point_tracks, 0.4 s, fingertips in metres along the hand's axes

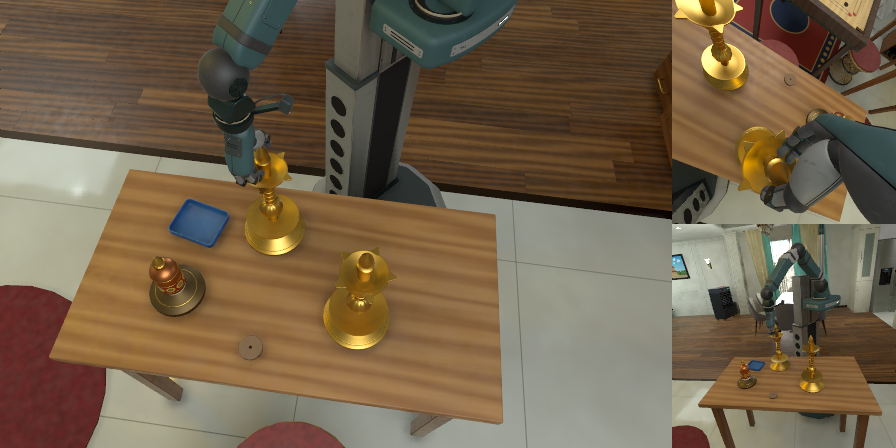R -143 -127 923, 22 -8 97, -33 93 16, 43, tips 15 18 124, 21 76 125, 4 76 125. Base. Camera 1033, 2 -49 -87
0: (234.2, 153.3, 0.806)
1: (265.9, 141.3, 0.918)
2: (255.7, 172.6, 0.928)
3 thumb: (0.015, 0.018, 0.124)
4 index: (0.021, 0.076, 0.125)
5 middle: (0.004, 0.076, 0.125)
base: (0.000, 0.000, 0.000)

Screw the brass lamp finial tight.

0: (272.2, 152.6, 0.809)
1: (256.4, 141.0, 0.918)
2: (268.4, 172.1, 0.929)
4 index: (0.021, 0.075, 0.125)
5 middle: (0.004, 0.077, 0.125)
